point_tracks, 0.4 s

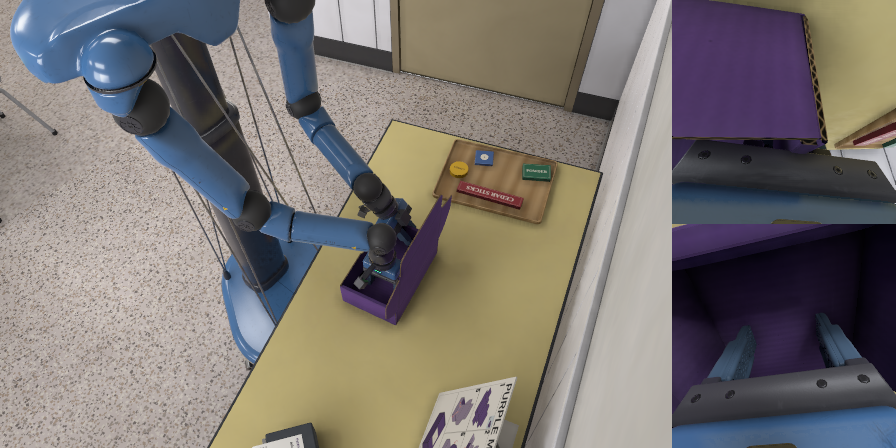R 132 165 1612, 11 58 81, -86 -36 37, 72. L 214 39 1675, 59 60 54, 50 -79 35, 23. Base. Camera 2189, -11 -58 -81
0: (381.9, 260.4, 1.515)
1: (399.0, 290.5, 1.595)
2: (369.0, 277.2, 1.629)
10: (388.1, 210.5, 1.610)
11: (414.5, 230.6, 1.682)
12: (407.5, 242.9, 1.667)
base: (0.000, 0.000, 0.000)

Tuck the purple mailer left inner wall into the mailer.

0: (381.6, 263.7, 1.527)
1: (398.5, 293.5, 1.607)
2: (368.5, 280.0, 1.641)
10: (388.0, 209.3, 1.604)
11: (416.1, 228.8, 1.673)
12: (409.3, 241.3, 1.658)
